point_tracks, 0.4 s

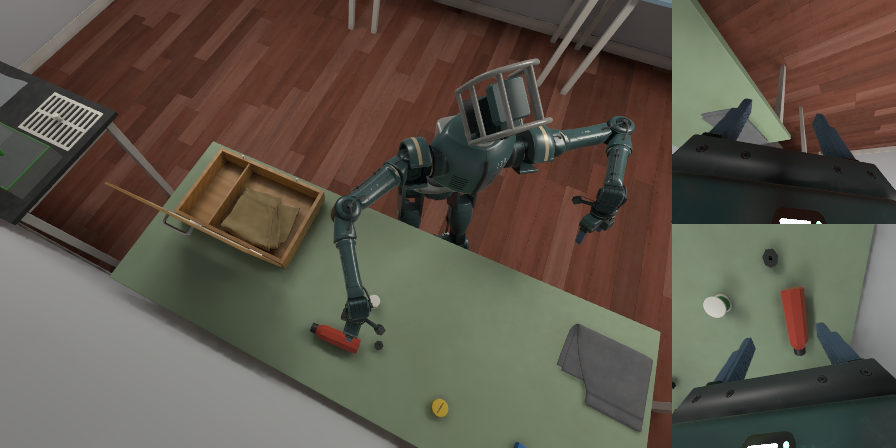R 61 347 1199, -1 50 87, -33 82 -47, 86. L 938 39 1300, 20 63 75, 87 -46 15, 86. Base. Camera 2235, -1 -40 -91
0: (355.0, 315.1, 1.094)
1: (357.4, 310.0, 1.224)
2: (347.9, 339.6, 1.173)
10: (599.8, 212.6, 1.210)
11: (598.8, 227.0, 1.308)
12: (577.0, 240.3, 1.292)
base: (0.000, 0.000, 0.000)

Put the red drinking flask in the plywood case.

0: (343.3, 321.0, 1.084)
1: (347.6, 314.7, 1.214)
2: (336.1, 344.3, 1.166)
10: (605.9, 207.3, 1.211)
11: (602.2, 218.7, 1.317)
12: (585.5, 236.7, 1.290)
